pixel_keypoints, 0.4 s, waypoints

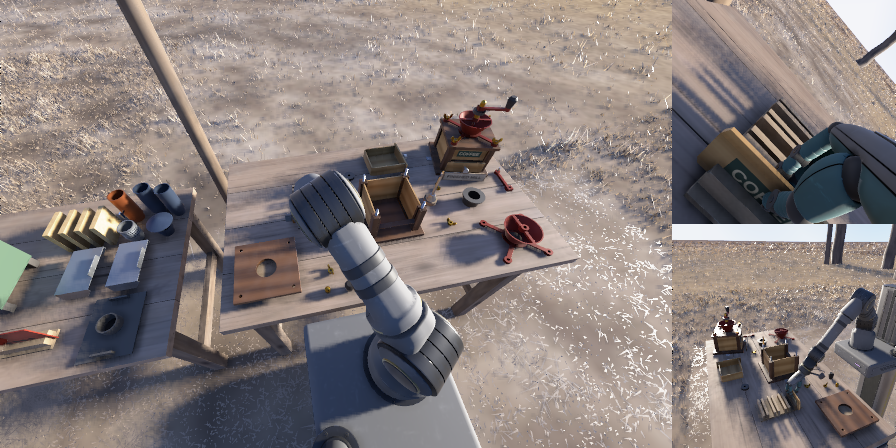R -90 -40 879, -1 54 84, -20 -83 53, 2, tips 12 32 104, 18 46 105, 3 47 105. Base. Head -11 54. Camera 1525, 0 -58 -81

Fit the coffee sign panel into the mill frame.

R471423426474464438474460432t500509497i500495498m500497499 B500500500 E500499
